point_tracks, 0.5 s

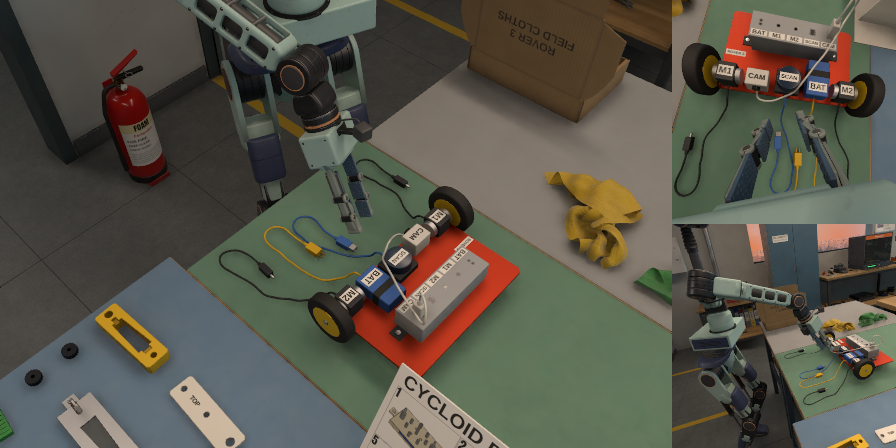R 40 -18 1198, 33 83 46, -38 56 -74, 43. Base. Camera 1029, -2 -64 -77
0: (334.8, 155.3, 1.143)
1: (363.0, 203.8, 1.221)
2: (350.6, 223.0, 1.175)
base: (0.000, 0.000, 0.000)

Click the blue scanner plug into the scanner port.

0: (311.5, 171.4, 1.210)
1: (355.0, 213.4, 1.265)
2: (335.6, 233.7, 1.231)
